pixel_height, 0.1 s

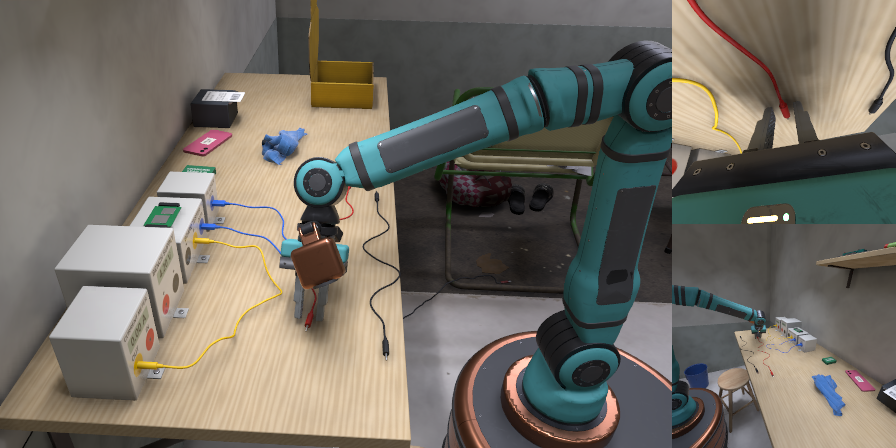R -37 660 720, -9 86 -50, 99 0 -17, 27. Camera 675, 1 55 83, 100 -1 0

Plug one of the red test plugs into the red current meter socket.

R309312015500500500473
